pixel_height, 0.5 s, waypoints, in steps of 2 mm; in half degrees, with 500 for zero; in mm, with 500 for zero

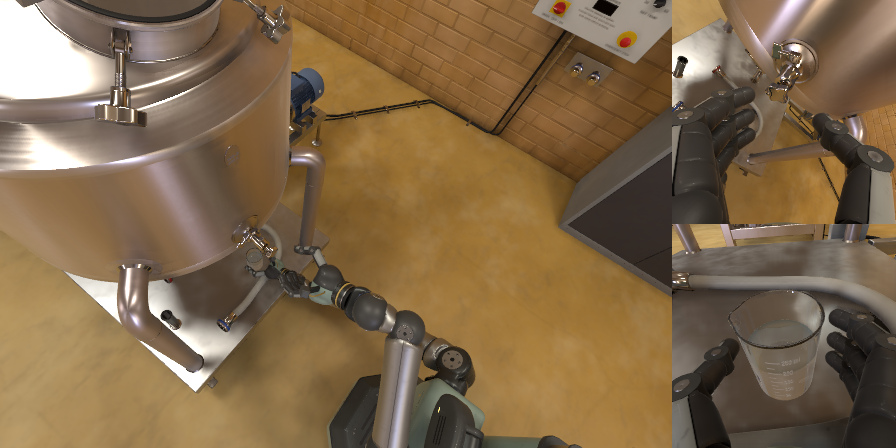R -153 1468 643, -80 27 53, 55 -1 83, 85, tips 0 -53 145, 23 50 147, 0 50 147, -23 50 147. L 10 805 343, -70 41 59, 24 -64 73, 56, tips 0 37 145, 23 -35 147, 0 -36 147, -23 -36 147. Camera 1527, 12 86 50, 99 -14 0

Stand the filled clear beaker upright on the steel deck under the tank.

R264262042500500500517t500493500i500510500m500510500r500510500 L294264361500500500501t500500500i500500500m500499500r500500500
